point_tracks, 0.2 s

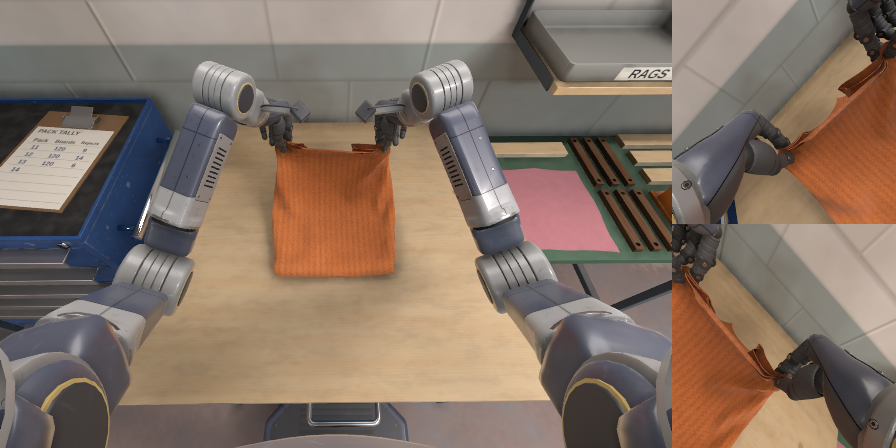R 104 -176 675, -1 52 86, -27 -83 50, 0, tips 16 39 125, 22 53 127, 5 51 126, -12 43 119, -28 49 109. L -115 -175 675, 1 52 86, -25 83 -50, 0, tips 16 -39 125, 21 -54 127, 9 -52 127, -12 -47 122, -28 -48 110. Base. Head 0 57. Camera 776, 0 -54 -84
0: (391.3, 95.0, 0.572)
1: (384.0, 145.9, 0.670)
2: (380.9, 139.5, 0.680)
3: (0.016, 0.039, 0.125)
4: (0.022, 0.053, 0.127)
5: (0.005, 0.051, 0.126)
6: (-0.012, 0.043, 0.119)
7: (-0.028, 0.049, 0.109)
10: (272.8, 95.6, 0.572)
11: (281.2, 146.5, 0.670)
12: (284.3, 140.1, 0.680)
13: (0.016, -0.039, 0.125)
14: (0.021, -0.054, 0.127)
15: (0.009, -0.052, 0.127)
16: (-0.012, -0.047, 0.122)
17: (-0.028, -0.048, 0.110)
base: (0.000, 0.000, 0.000)
head: (-0.001, 0.999)

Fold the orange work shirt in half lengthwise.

0: (387.4, 97.9, 0.604)
1: (382.2, 148.1, 0.697)
2: (379.1, 142.4, 0.708)
3: (0.020, 0.077, 0.104)
4: (0.018, 0.028, 0.115)
5: (0.005, 0.038, 0.120)
10: (277.0, 98.4, 0.604)
11: (283.2, 148.7, 0.697)
12: (286.2, 143.0, 0.708)
13: (0.020, -0.078, 0.104)
14: (0.019, -0.030, 0.115)
15: (0.005, -0.037, 0.119)
16: (-0.013, -0.048, 0.122)
17: (-0.028, -0.049, 0.110)
head: (-0.002, 0.996)
